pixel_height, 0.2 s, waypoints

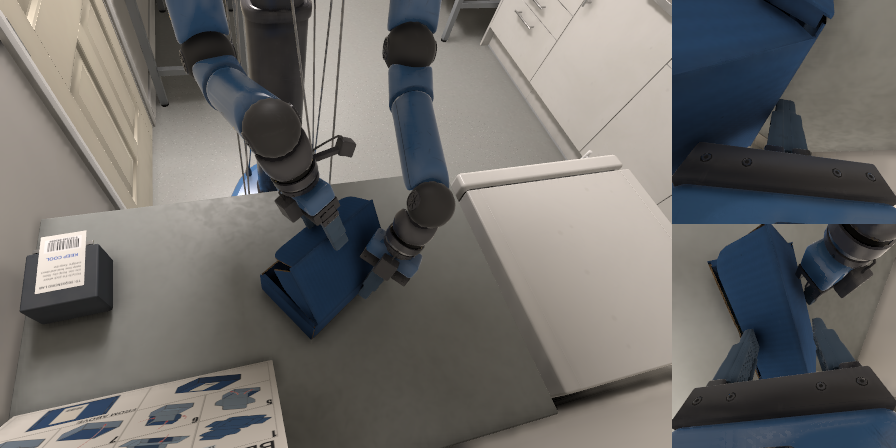R 50 569 333, 40 91 -13, 60 -36 -71, 67. L 144 687 273, -31 90 -31, 85 12 -52, 0. Base. Camera 756, 10 85 52, 99 -12 0

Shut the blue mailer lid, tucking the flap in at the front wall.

R325230186505500504490 L365288069500500500500 B500500500
